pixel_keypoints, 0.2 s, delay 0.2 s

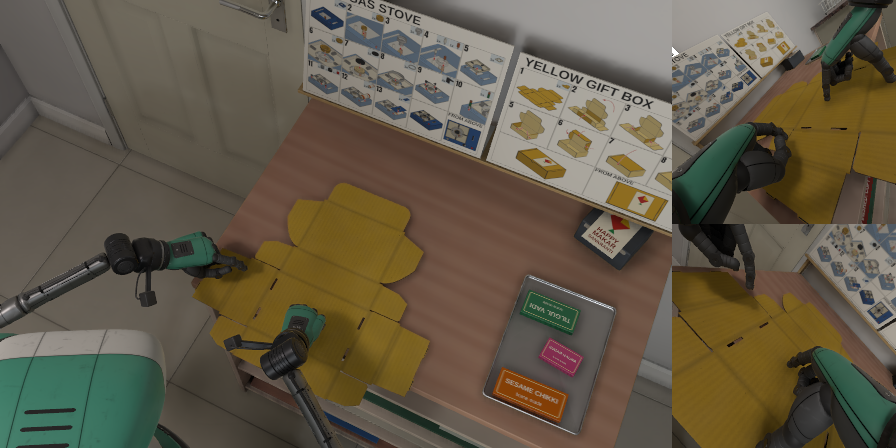R -75 226 1513, 5 45 89, 20 -88 43, 73, tips 16 -13 122, 16 106 124, 6 44 74, -10 40 66, -22 39 60. L -246 102 1556, 31 41 85, -89 45 11, 0, tips 32 -78 94, 30 -103 123, 5 -40 64, -10 -37 59, -22 -38 55. Base. Camera 1437, -2 -49 -87

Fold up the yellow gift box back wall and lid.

R447664497459697512465640493t500506501i500498501m500500500r500500500l500501500 L350477501384517495391512492t500500500i499494498m500500500r500500500l500500500 B500500500
